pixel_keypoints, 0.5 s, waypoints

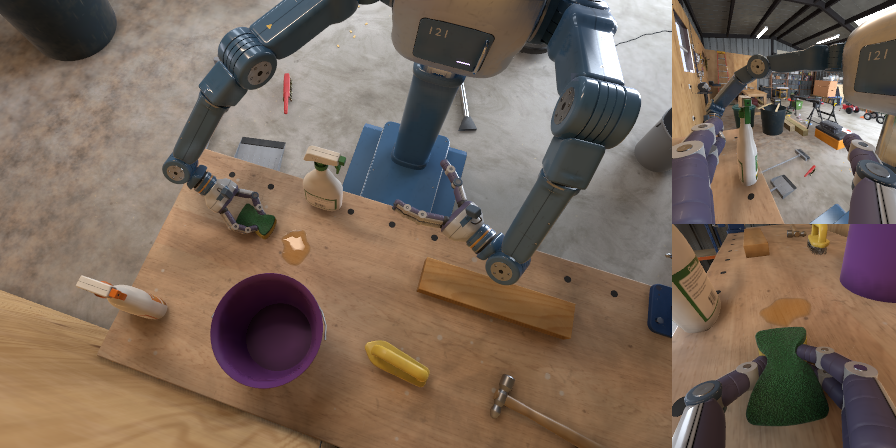R -216 -10 1104, 72 57 40, -49 82 -30, 30, tips 0 -23 144, 12 22 145, -12 25 146. L 190 -82 888, -68 -69 25, 73 -64 24, 126, tips 0 75 145, 12 -74 147, -12 -74 147. Camera 1059, 0 -34 -94

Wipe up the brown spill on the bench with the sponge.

R383453500422489496418497504t500517496i500484497m500483496 L627499500608412500563474500t500500500i500501500m500501500
